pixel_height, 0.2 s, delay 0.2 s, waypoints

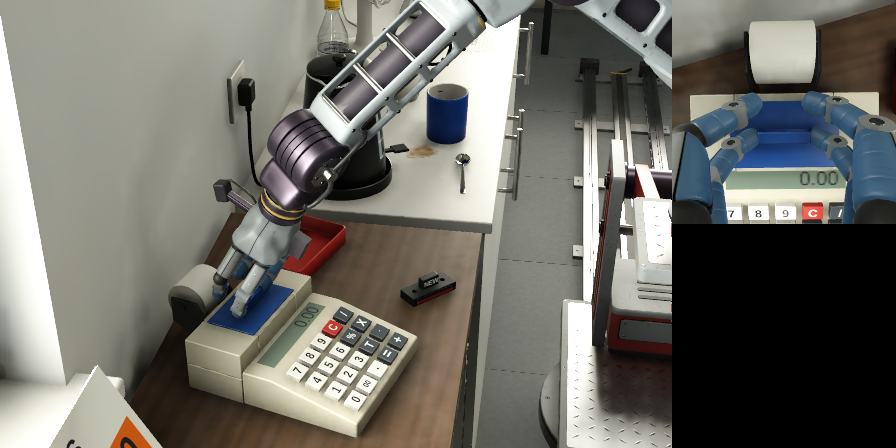R -139 838 1239, -39 90 18, 43 0 90, 33, tips 18 -26 146, 18 23 146, -18 31 147, -18 -31 147. Camera 943, -1 51 86, 100 2 0

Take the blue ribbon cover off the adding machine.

R240284109502500500505t500498500i500504500m500487497r500514497
